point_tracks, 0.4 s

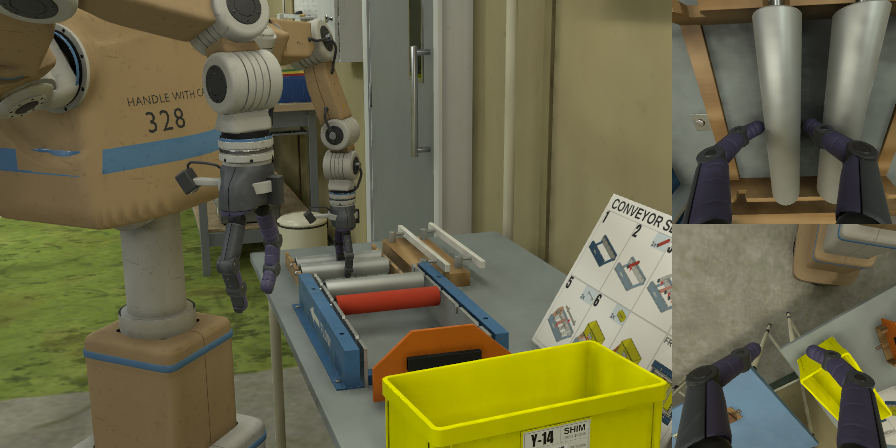R -93 75 1014, 3 97 25, 38 -24 90, 50, tips 0 -34 146, 0 33 146. L 19 99 2004, 3 97 24, -22 -23 95, 43, tips 0 30 146, 0 -29 146. Base. Camera 613, -3 -97 -24
0: (247.4, 185.5, 0.984)
1: (238.6, 298.3, 0.982)
2: (266.7, 279.6, 1.045)
3: (0.000, -0.034, 0.146)
4: (0.000, 0.033, 0.146)
10: (341.9, 215.1, 1.975)
11: (340.3, 263.0, 2.034)
12: (346.6, 270.8, 1.974)
13: (0.000, 0.030, 0.146)
14: (0.000, -0.029, 0.146)
base: (0.000, 0.000, 0.000)

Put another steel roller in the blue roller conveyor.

0: (247.9, 185.6, 0.984)
1: (239.0, 298.5, 0.982)
2: (267.3, 279.6, 1.045)
10: (342.2, 215.2, 1.975)
11: (341.1, 263.7, 2.029)
12: (346.4, 270.2, 1.979)
13: (0.000, 0.025, 0.146)
14: (0.000, -0.024, 0.146)
